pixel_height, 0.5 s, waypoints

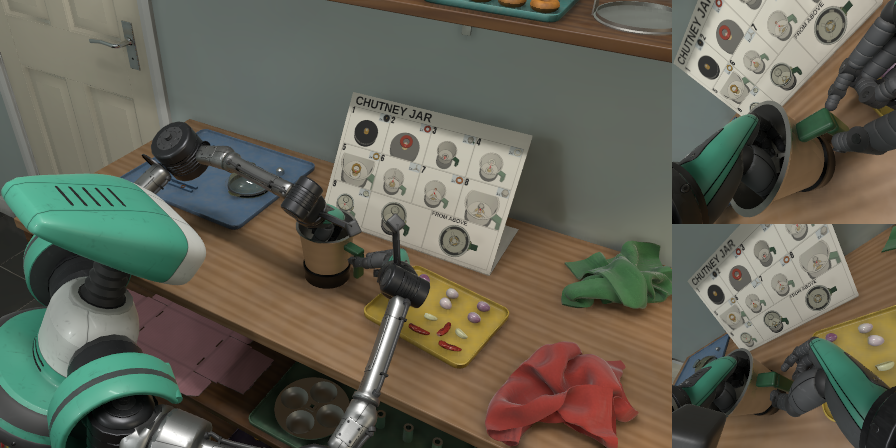R 49 784 976, -69 41 60, 72 28 63, 20, tips 15 23 124, 15 71 125, 7 43 74, -10 40 66, -21 39 59. L -27 817 1047, -15 98 10, -51 0 -86, 2, tips 17 -33 106, 19 -57 106, 6 -43 72, -10 -40 64, -22 -39 58. Base. Camera 878, 0 58 81, 100 0 0

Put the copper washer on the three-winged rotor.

R362258094500500500501t500500500i500500500m500500499r500500500l500500500 L326215147494501488502t500500501i499496501m500500503r500499502l500500501 B500500500
